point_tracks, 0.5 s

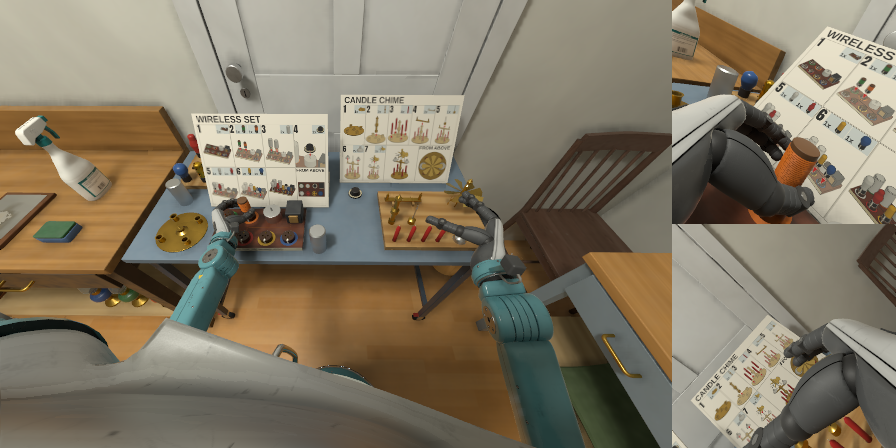R 239 -32 481, -59 -61 53, 81 -44 40, 96, tips 15 -12 123, 21 106 124, 4 106 125. L -291 -53 722, 41 -47 78, 88 44 -20, 43, tips 15 -18 125, 21 -76 125, 4 -76 125. Base. Camera 626, 0 -60 -80
0: (505.5, 245.6, 0.417)
1: (431.4, 219.5, 0.458)
2: (465.3, 196.8, 0.504)
3: (0.015, -0.012, 0.123)
4: (0.021, 0.106, 0.124)
5: (0.004, 0.106, 0.125)
10: (210.7, 224.4, 0.629)
11: (250.6, 210.4, 0.716)
12: (234.6, 201.9, 0.729)
13: (0.015, -0.018, 0.125)
14: (0.021, -0.076, 0.125)
15: (0.004, -0.076, 0.125)
base: (0.000, 0.000, 0.000)

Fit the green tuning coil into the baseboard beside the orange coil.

10: (191.5, 228.7, 0.572)
11: (238.2, 213.7, 0.658)
12: (221.5, 204.0, 0.672)
14: (0.022, -0.076, 0.125)
15: (0.005, -0.077, 0.125)
